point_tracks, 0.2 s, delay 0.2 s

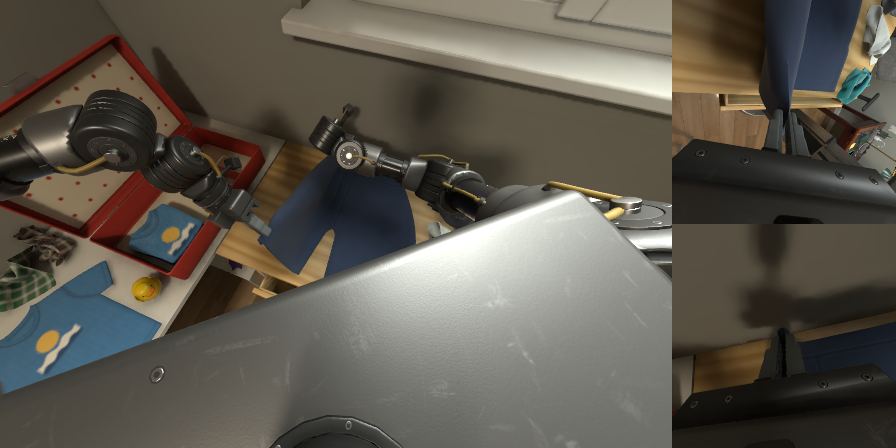R 27 -280 769, 24 -26 93, 93 33 -15, 8. L -168 14 518, 46 54 71, 82 7 -57, 6. Base. Head -20 64. Camera 866, 0 -44 -90
0: (334.3, 138.2, 0.657)
1: (339.1, 140.3, 0.771)
2: (346.7, 142.5, 0.767)
10: (219.6, 197.2, 0.432)
11: (265.8, 229.8, 0.510)
12: (258.7, 228.8, 0.525)
base: (0.000, 0.000, 0.000)
head: (-0.350, 1.120)

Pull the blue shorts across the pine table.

0: (347.8, 139.9, 0.643)
1: (351.4, 141.4, 0.757)
2: (358.2, 143.4, 0.753)
10: (244.7, 204.7, 0.417)
11: (292.8, 237.3, 0.483)
12: (285.1, 236.8, 0.502)
head: (-0.347, 1.118)
